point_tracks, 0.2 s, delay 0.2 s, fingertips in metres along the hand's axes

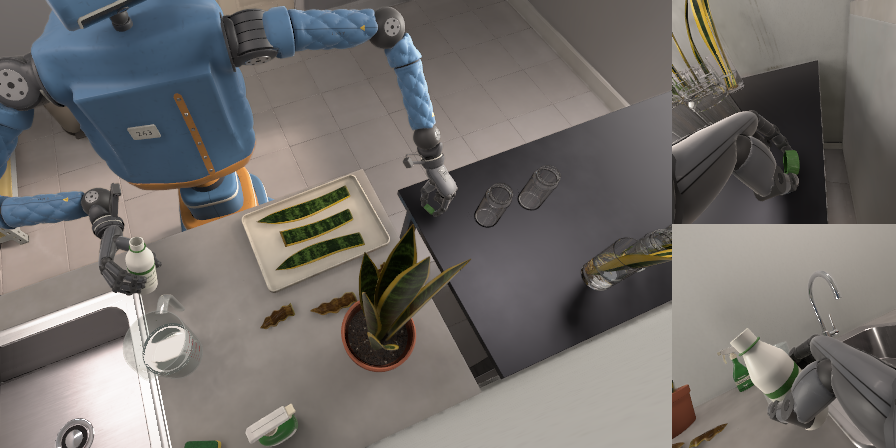R -418 107 926, 85 51 9, -30 64 -71, 37, tips 16 17 123, 26 69 125, 6 73 125, -15 76 121. L 287 -49 1262, -18 65 74, -79 -54 29, 15, tips 16 -22 123, 25 -65 125, 6 -44 67, -13 -41 60. Camera 1134, -1 -46 -89
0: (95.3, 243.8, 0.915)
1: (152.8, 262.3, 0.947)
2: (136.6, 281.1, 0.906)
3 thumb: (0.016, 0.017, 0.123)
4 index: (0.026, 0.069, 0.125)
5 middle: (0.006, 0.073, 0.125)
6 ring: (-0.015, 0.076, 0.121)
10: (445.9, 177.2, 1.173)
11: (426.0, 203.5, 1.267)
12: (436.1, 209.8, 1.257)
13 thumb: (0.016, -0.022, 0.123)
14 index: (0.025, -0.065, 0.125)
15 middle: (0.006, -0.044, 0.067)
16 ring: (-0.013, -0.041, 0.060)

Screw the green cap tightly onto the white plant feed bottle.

0: (95.2, 243.8, 0.915)
1: (150.7, 264.7, 0.941)
2: (138.7, 278.6, 0.911)
3 thumb: (0.019, 0.048, 0.115)
4 index: (0.025, 0.051, 0.120)
5 middle: (0.006, 0.062, 0.122)
6 ring: (-0.015, 0.073, 0.120)
10: (449.7, 168.7, 1.210)
11: (429.7, 201.3, 1.278)
12: (436.0, 204.3, 1.274)
13 thumb: (0.017, -0.027, 0.123)
14 index: (0.025, -0.061, 0.124)
